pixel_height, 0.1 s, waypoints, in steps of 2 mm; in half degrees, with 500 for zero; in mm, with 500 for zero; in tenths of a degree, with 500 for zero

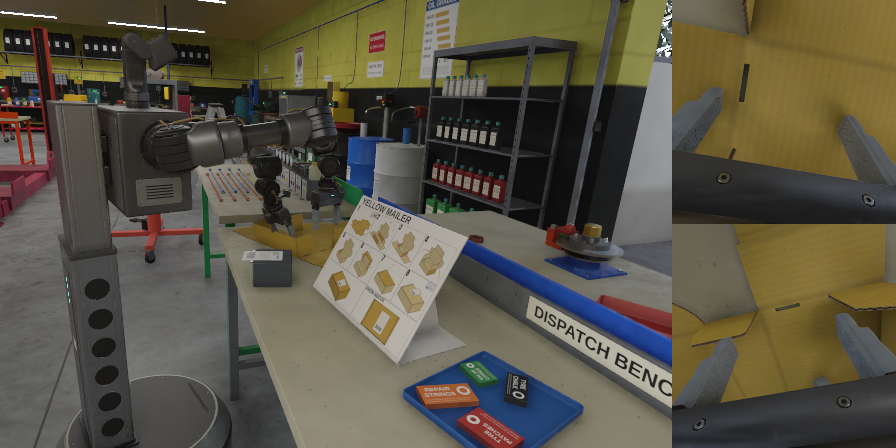R -14 424 1477, 1 100 1, -69 1 -72, 88. L -176 509 1593, 26 92 28, 71 1 -71, 104. Base. Camera 1327, 1 28 96, 100 -5 0

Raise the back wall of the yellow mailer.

R339220451502500498500 L283238401503497497501 B500500499
